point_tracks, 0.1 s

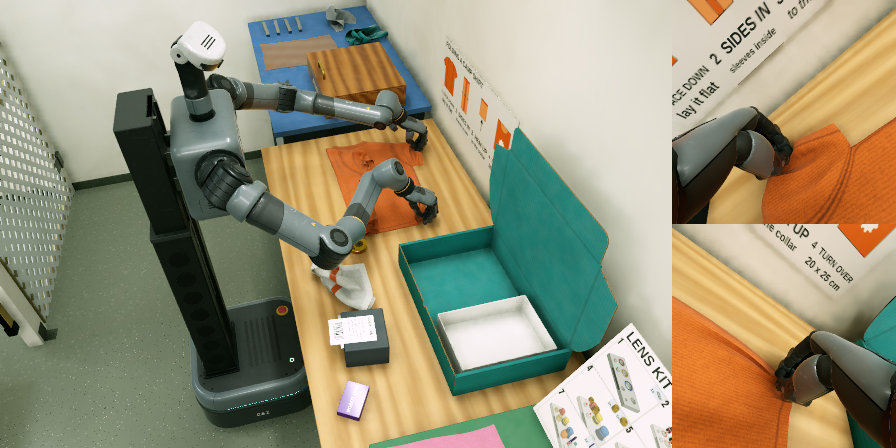R 272 -28 1745, 6 72 69, 100 -7 -2, 0, tips 17 44 121, 24 57 125, 6 57 124, -13 53 121. L 289 -274 2003, 6 73 68, -98 16 -8, 0, tips 16 -49 120, 24 -55 124, 6 -53 123, -13 -51 121. Base. Camera 1214, -6 -72 -69
0: (422.6, 184.9, 1.663)
1: (417.7, 214.4, 1.746)
2: (424.0, 213.9, 1.745)
3: (0.017, 0.044, 0.121)
4: (0.024, 0.057, 0.125)
5: (0.006, 0.057, 0.124)
6: (-0.013, 0.053, 0.121)
10: (415.9, 119.3, 1.921)
11: (411.9, 147.9, 2.002)
12: (417.3, 147.1, 2.004)
13: (0.016, -0.049, 0.120)
14: (0.024, -0.055, 0.124)
15: (0.006, -0.053, 0.123)
16: (-0.013, -0.051, 0.121)
base: (0.000, 0.000, 0.000)

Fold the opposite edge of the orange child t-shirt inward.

0: (422.6, 186.3, 1.667)
1: (417.4, 215.7, 1.749)
2: (423.7, 215.3, 1.749)
3: (0.020, 0.066, 0.110)
4: (0.023, 0.040, 0.117)
5: (0.006, 0.050, 0.121)
6: (-0.013, 0.052, 0.121)
10: (415.9, 120.7, 1.926)
11: (411.7, 149.2, 2.007)
12: (417.0, 148.4, 2.009)
13: (0.021, -0.067, 0.111)
14: (0.023, -0.040, 0.117)
15: (0.006, -0.046, 0.120)
16: (-0.013, -0.050, 0.121)
